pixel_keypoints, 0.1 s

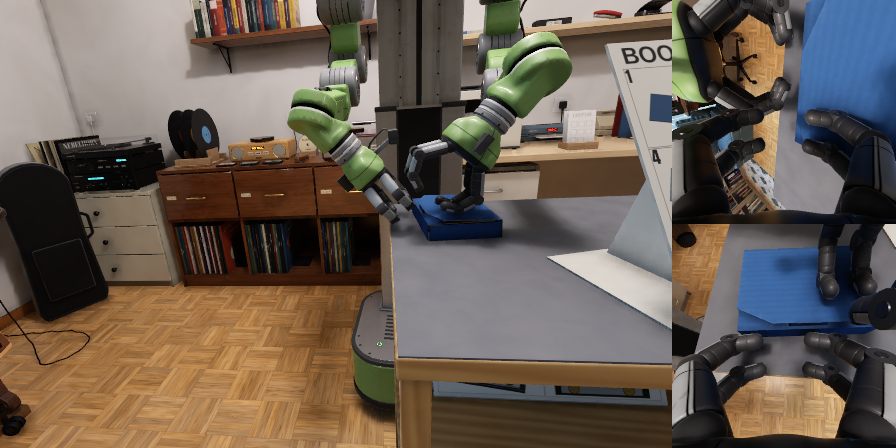R 133 -25 676, 70 68 21, -5 34 -94, 40, tips 18 -28 130, 18 28 130, -18 28 131, -18 -28 131. L 154 -44 598, -58 76 30, 81 56 16, 40, tips 18 28 131, 18 -28 130, -18 -28 131, -18 28 130. Base. Camera 229, -7 -94 -33

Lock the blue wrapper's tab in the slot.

R525413500565472504569487496t500500500i500500500m500500500r500500500 L636377501602479501574447500t500500500i500500500m500500500r500500500 B500500500
